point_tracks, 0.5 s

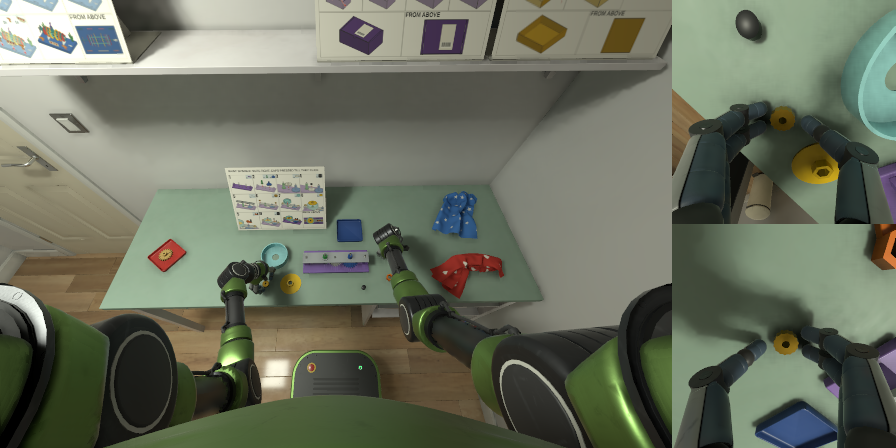R 224 116 1084, 0 53 85, -60 68 -43, 38, tips 0 -28 145, 12 27 147, -12 27 146. L -292 245 1001, 0 54 84, 60 -67 43, 37, tips 0 28 145, 12 -27 147, -12 -27 147. Base. Head 0 57. Camera 1795, 0 -54 -84
0: (389.9, 235.8, 0.982)
1: (388.1, 244.2, 1.096)
2: (381.5, 253.6, 1.071)
3: (0.000, -0.028, 0.145)
4: (0.012, 0.027, 0.147)
5: (-0.012, 0.027, 0.146)
10: (256.9, 271.2, 0.900)
11: (269.7, 276.7, 1.014)
12: (259.7, 287.5, 0.989)
13: (0.000, 0.028, 0.145)
14: (0.012, -0.027, 0.147)
15: (-0.012, -0.027, 0.147)
base: (0.000, 0.000, 0.000)
head: (0.001, 1.000)

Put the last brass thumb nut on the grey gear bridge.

0: (389.9, 235.8, 0.982)
1: (387.5, 245.1, 1.094)
2: (382.1, 252.7, 1.074)
3: (0.000, -0.022, 0.145)
4: (0.012, 0.019, 0.146)
5: (-0.012, 0.022, 0.146)
10: (256.9, 271.2, 0.900)
11: (268.8, 277.6, 1.011)
12: (260.6, 286.4, 0.991)
13: (0.000, 0.022, 0.145)
14: (0.012, -0.020, 0.147)
15: (-0.012, -0.020, 0.147)
